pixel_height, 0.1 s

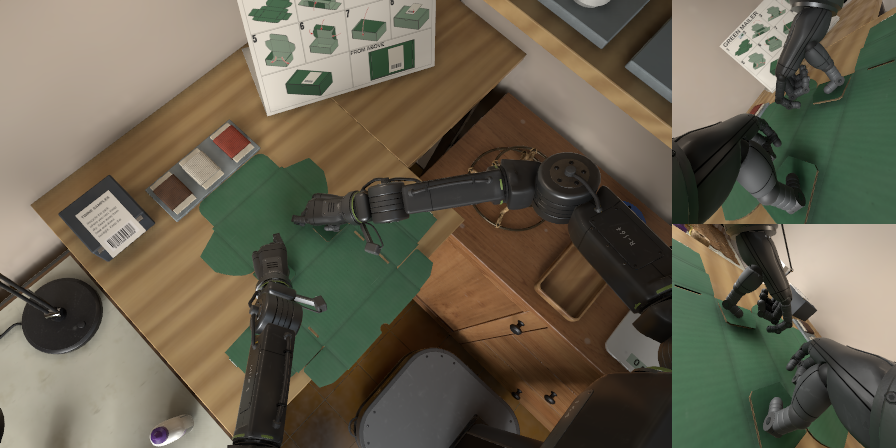R 10 931 291, -21 98 2, -97 -21 9, 26, tips 14 13 90, 13 65 91, 5 37 62, -9 34 56, -18 33 50. L -59 931 217, -4 98 20, 15 20 -97, 26, tips 14 -13 90, 13 -66 92, 5 -36 63, -8 -34 56, -18 -33 50. Base. Camera 943, 6 95 30, 100 -6 0

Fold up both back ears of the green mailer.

R320225023500500500501t499500500i500499500m500500499r499500500l500500501 L279265025500500500499t501499500i500500500m500500500r500500500l500500500 B500500500
